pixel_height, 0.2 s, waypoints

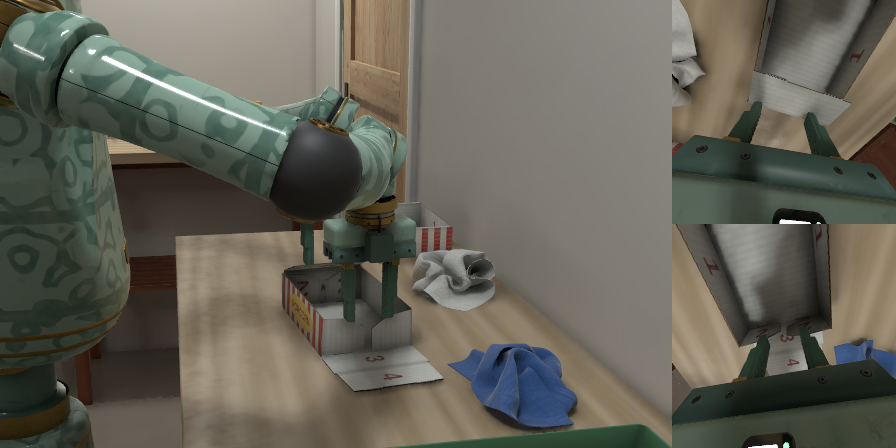R 45 382 1036, 0 100 0, 95 0 31, 42. L -7 363 1225, 0 100 1, -92 0 -40, 60. Base. Camera 443, 0 25 97, 100 -1 0

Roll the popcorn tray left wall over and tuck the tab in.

R367315052500500501501 L332259073499488500500
